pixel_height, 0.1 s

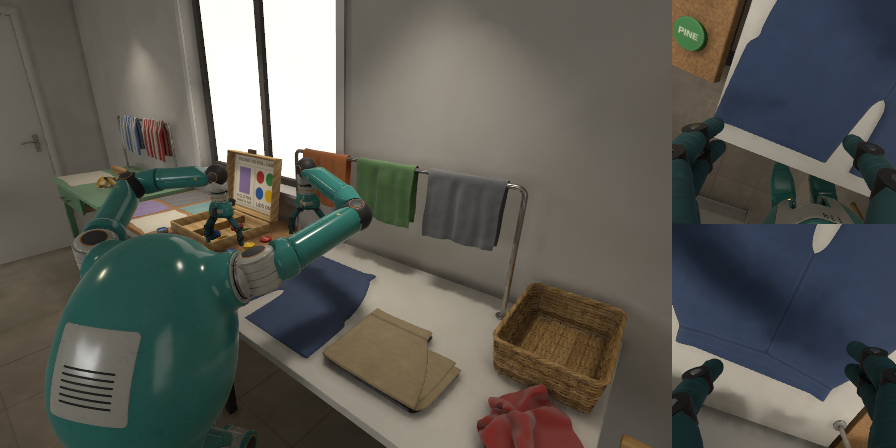R -100 508 1243, 1 100 3, -98 0 22, 116, tips 0 -67 146, 12 66 147, -12 66 147. L -396 520 1190, 1 100 0, 94 0 -34, 111, tips 0 65 146, 12 -64 147, -12 -64 147. Base. Camera 695, 0 36 93, 100 0 0

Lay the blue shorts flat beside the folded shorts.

R307229175502507499491t500504500i500495500m500495500 L219242161499506501494t500496500i500501500m500501500 B500500500
